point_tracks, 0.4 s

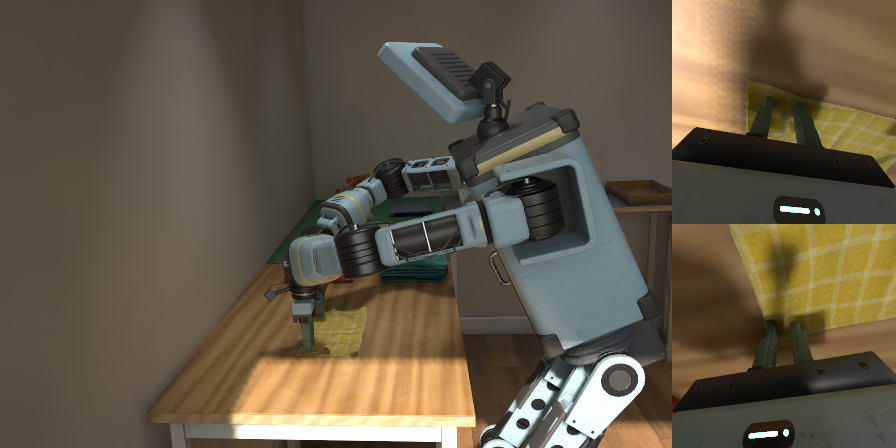R -42 242 1820, 4 97 23, -13 24 -96, 20. L -67 292 1606, 7 97 22, 12 -23 97, 30. Base. Camera 1430, -6 -97 -22
0: (318.0, 268.5, 1.792)
1: (321.2, 306.8, 1.840)
2: (319.0, 312.0, 1.801)
10: (303.9, 295.3, 1.580)
11: (309.6, 337.4, 1.630)
12: (306.3, 345.5, 1.582)
base: (0.000, 0.000, 0.000)

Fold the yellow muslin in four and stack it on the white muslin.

0: (317.6, 265.5, 1.792)
1: (320.9, 303.8, 1.840)
2: (318.6, 309.3, 1.799)
10: (303.1, 292.2, 1.576)
11: (308.9, 334.4, 1.627)
12: (305.3, 342.8, 1.576)
